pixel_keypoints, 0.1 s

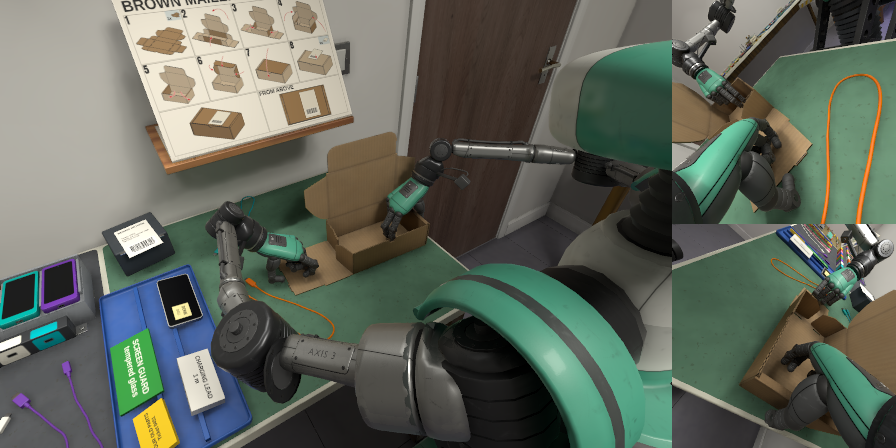R 181 15 964, 10 73 68, -87 39 -29, 69, tips 14 7 125, 24 93 125, 6 88 125, -10 40 66, -21 39 59. L -97 130 869, 12 76 64, -98 19 -4, 25, tips 17 -19 106, 17 -75 108, 6 -44 75, -10 -40 66, -22 -39 60. Base. Camera 1502, -2 -77 -64

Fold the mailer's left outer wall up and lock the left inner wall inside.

R569457507581501505556520508t500500500i500495501m500499502r500500500l500500500 L448526505449584505471577505t499501501i500500500m500500500r500500500l501500499 B500500500
